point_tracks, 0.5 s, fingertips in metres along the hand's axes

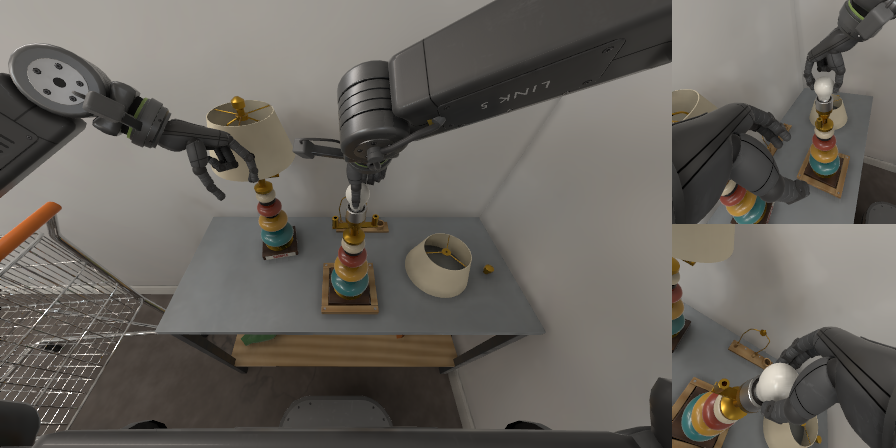R 40 -57 416, -1 68 73, 18 -72 67, 37, tips 12 14 105, 20 63 105, 5 63 105, -8 34 54, -18 33 49. L -165 -66 371, 36 82 44, -67 56 -49, 47, tips 12 -9 105, 20 -69 105, 5 -69 105, -8 -34 55, -18 -32 50. Base. Head 0 48. Camera 657, 0 -67 -74
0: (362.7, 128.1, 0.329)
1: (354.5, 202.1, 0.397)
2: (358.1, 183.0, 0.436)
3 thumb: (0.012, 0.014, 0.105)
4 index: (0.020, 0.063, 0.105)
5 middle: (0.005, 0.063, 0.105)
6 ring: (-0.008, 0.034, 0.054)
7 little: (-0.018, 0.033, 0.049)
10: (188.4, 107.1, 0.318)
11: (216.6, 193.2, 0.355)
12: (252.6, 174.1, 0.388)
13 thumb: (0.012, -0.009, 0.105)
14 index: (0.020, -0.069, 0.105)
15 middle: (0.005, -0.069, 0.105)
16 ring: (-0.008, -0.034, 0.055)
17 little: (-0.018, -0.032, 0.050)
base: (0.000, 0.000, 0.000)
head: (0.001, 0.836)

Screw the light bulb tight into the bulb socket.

0: (362.3, 127.8, 0.327)
1: (347.6, 199.6, 0.401)
2: (364.3, 184.1, 0.431)
3 thumb: (0.012, 0.013, 0.104)
4 index: (0.020, 0.064, 0.105)
5 middle: (0.005, 0.064, 0.105)
6 ring: (-0.009, 0.034, 0.053)
10: (188.5, 107.3, 0.319)
11: (216.5, 193.2, 0.355)
12: (252.6, 174.1, 0.388)
14 index: (0.020, -0.068, 0.105)
15 middle: (0.005, -0.068, 0.105)
